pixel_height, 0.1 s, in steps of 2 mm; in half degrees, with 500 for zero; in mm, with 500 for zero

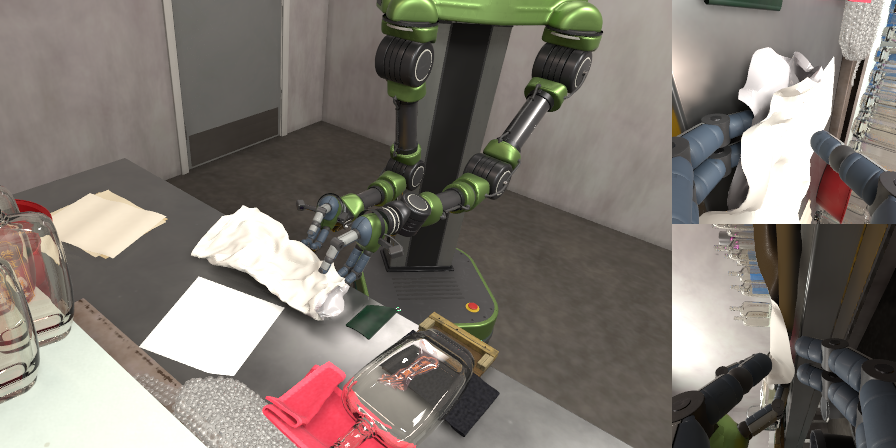R -10 628 900, -32 0 -95, -13 99 5, 17, tips 0 -18 145, 12 17 146, -12 17 147. L 34 602 740, -63 50 -59, -36 -87 -34, 40, tips 0 29 145, 12 -28 147, -12 -28 146. Camera 1403, 4 55 84, 100 -7 0

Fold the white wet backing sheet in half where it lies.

R308240387500500500499t500500501i500500500m500499499 L330273401t500500500i500500500m500500500
